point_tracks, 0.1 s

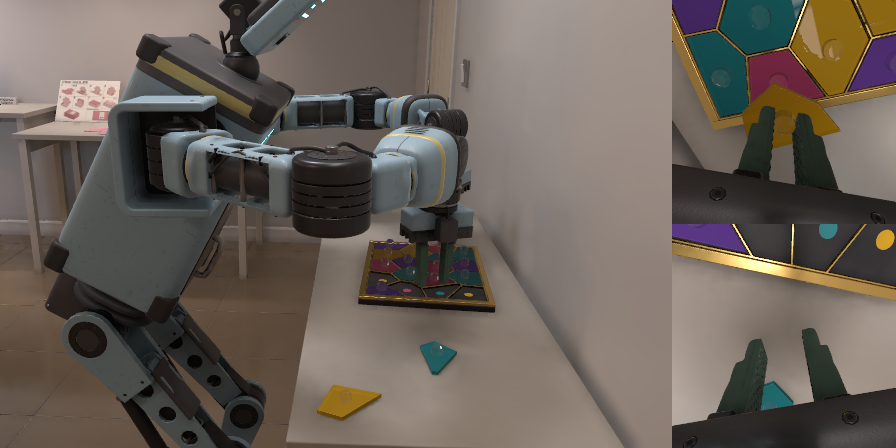R 164 90 1071, -2 95 30, 95 -7 30, 31. L 230 -8 1397, -1 96 29, -84 -16 51, 17. Base. Camera 472, 2 -96 -29
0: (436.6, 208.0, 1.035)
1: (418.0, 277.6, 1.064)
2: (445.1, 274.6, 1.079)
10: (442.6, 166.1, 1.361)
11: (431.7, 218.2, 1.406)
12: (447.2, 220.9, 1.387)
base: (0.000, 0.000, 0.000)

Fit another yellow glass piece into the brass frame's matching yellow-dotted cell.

0: (423.0, 216.1, 0.988)
1: (403.9, 288.6, 1.017)
2: (432.5, 285.5, 1.031)
10: (433.1, 169.4, 1.326)
11: (425.4, 223.6, 1.365)
12: (434.8, 224.6, 1.359)
